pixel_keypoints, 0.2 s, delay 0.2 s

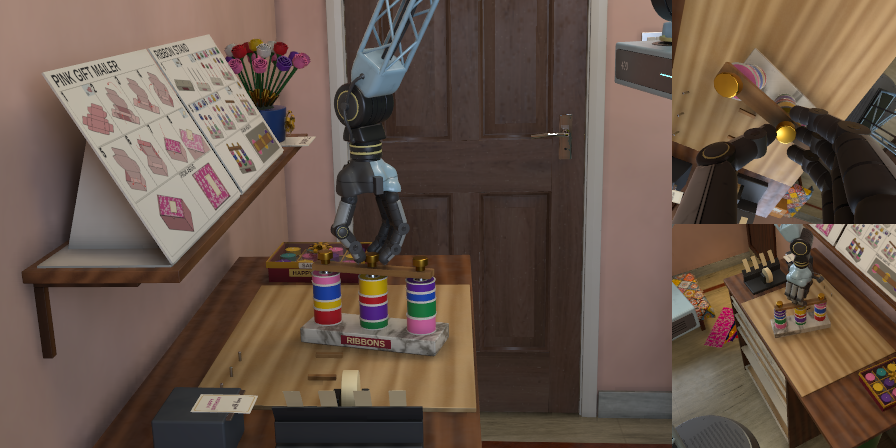R 64 50 1751, 5 97 25, 95 -12 30, 24, tips 0 -22 175, 30 16 176, 0 25 179, -30 16 176. Camera 680, -4 -97 -25

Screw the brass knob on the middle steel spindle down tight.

R530446501526537508540538495t500505498i500501500m500490498r500501500
